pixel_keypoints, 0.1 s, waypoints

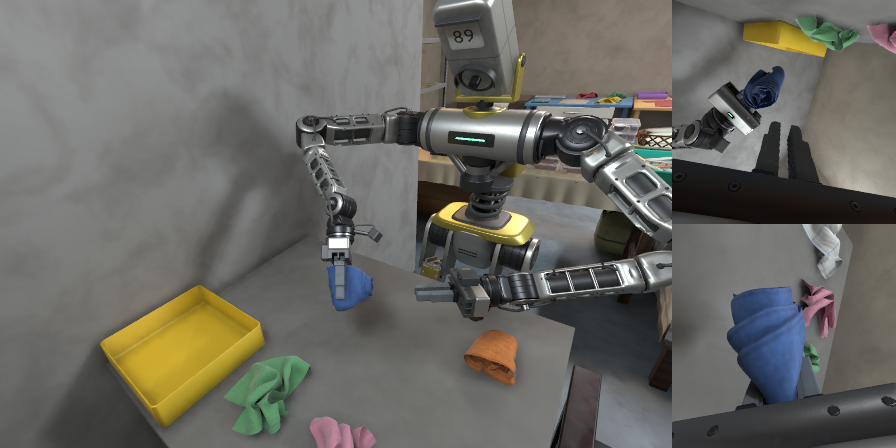R 10 159 742, -1 96 -26, -11 -26 -96, 20. L 182 147 698, -100 5 3, -1 43 -90, 10. Base. Camera 637, -8 -89 -45

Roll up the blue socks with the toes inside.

R490522533489597531488596542 L640598500 B500500500
